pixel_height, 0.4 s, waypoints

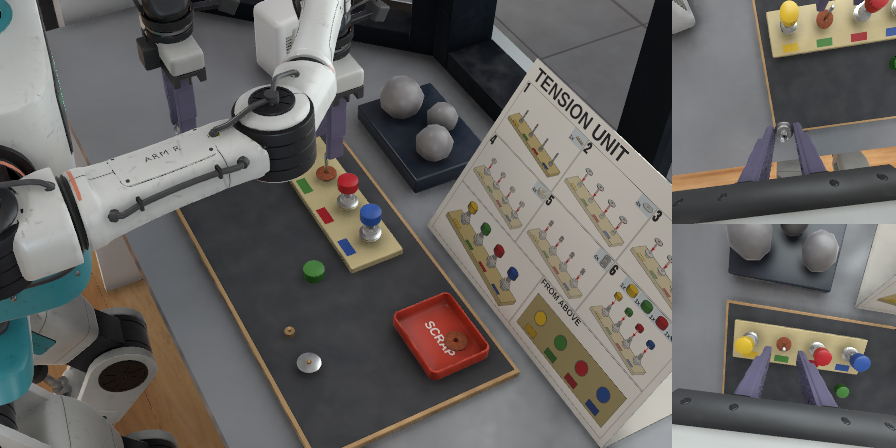R -8 961 1063, -1 100 0, 46 0 -89, 42. L -218 942 1074, 0 100 0, 46 0 -89, 31. Base. Camera 1066, 0 73 68, 100 -1 0

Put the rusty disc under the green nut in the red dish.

R326168043500500500500 L183122124500500500497 B500500500
